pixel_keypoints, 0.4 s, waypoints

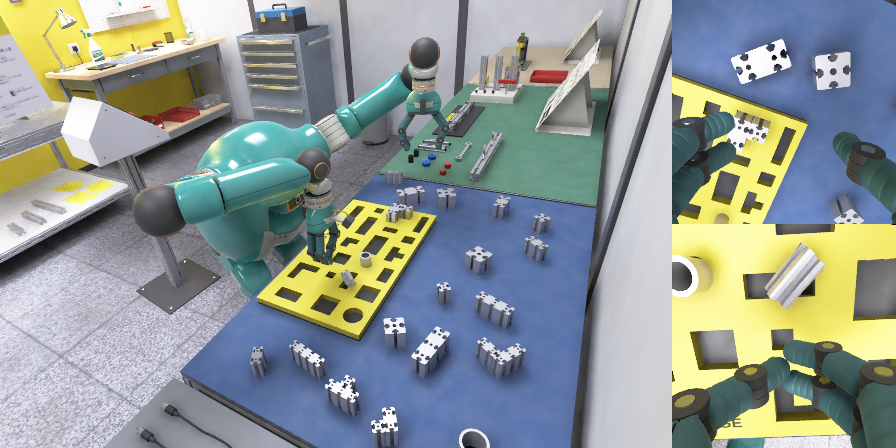R -19 76 946, 12 83 54, -50 52 -69, 0, tips 0 -5 141, 12 8 143, -12 6 143. L 238 -220 1106, 10 83 55, 97 4 -24, 67, tips 0 43 145, 12 -41 147, -12 -41 147. Base. Camera 655, -11 -83 -55

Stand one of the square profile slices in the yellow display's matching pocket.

R485487506494546509489555504t500494504i500503502m500504502 L586314499603379498568380501t500501500i500500500m500499500
